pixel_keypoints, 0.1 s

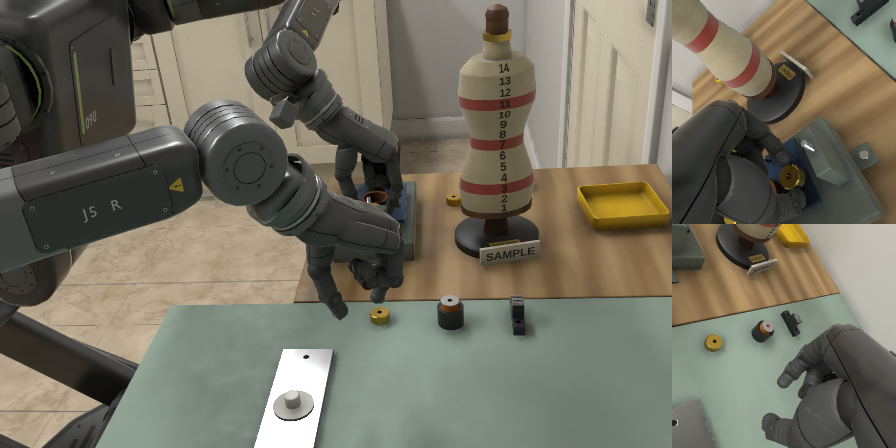R 22 74 725, 10 87 49, 88 -31 37, 15, tips 15 26 124, 15 68 126, 7 43 74, -10 40 66, -21 39 60. L 51 -26 991, 10 87 49, -99 3 15, 14, tips 14 -26 125, 15 -67 126, 7 -43 68, -10 -40 60, -22 -40 54. Base. Camera 518, -10 -87 -48

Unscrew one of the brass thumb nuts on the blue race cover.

R510450499504620498538600501t500500500i500500500m500500500r500500500l500500500 L529346499527467505545474493t500500500i500501500m499500505r500501503l500500501 B500500500
